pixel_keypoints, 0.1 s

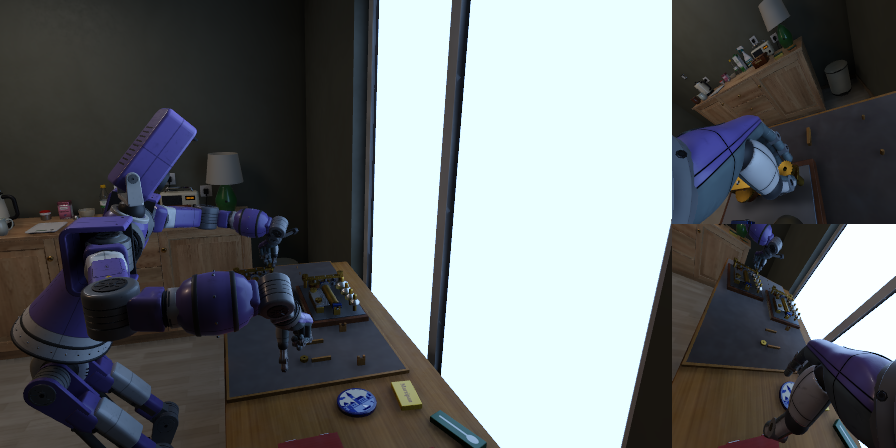R -100 299 958, 0 96 26, 30 -25 92, 47, tips 15 4 124, 15 89 126, 7 43 74, -10 40 66. L -283 172 1827, 2 95 31, 65 22 -73, 18, tips 16 -30 124, 23 -64 125, 6 -64 125, -10 -40 63. Base. Camera 748, 0 -96 -27

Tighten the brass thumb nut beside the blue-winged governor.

R454622500450704503460683497t500501500i500500500m500500500r500500500 L433519501435558502434555499t500491498i499505499m500504499r500500498 B500500500
